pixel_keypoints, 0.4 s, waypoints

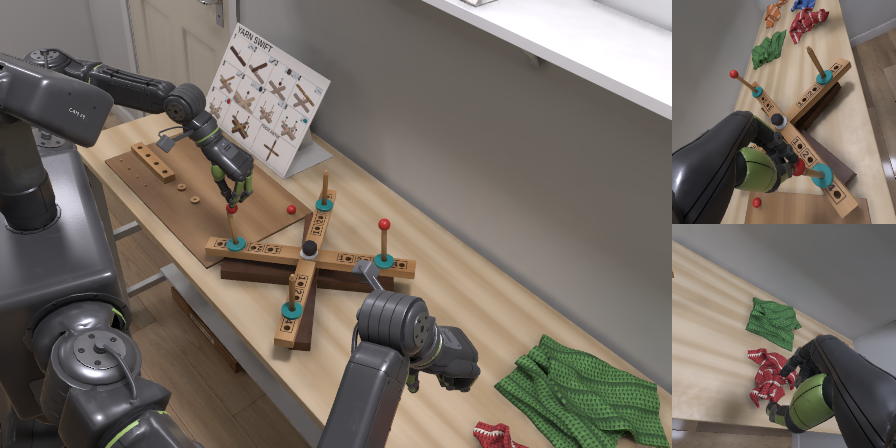R 134 220 822, -10 73 67, 90 -22 37, 22, tips 15 21 124, 15 73 125, 7 44 74, -9 40 66, -21 39 59. L -222 -53 1236, -8 73 68, -93 -31 22, 0, tips 14 -42 124, 24 -52 126, 6 -50 124, -10 -41 61, -21 -40 55. Base. Camera 1023, 9 -73 -67

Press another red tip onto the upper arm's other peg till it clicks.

R612651503582734503605721501t501500500i500500500m500500500r500500500l500500499 L395394502393460502401464502t502493498i499505498m500501499r500500501l500500501 B500500500
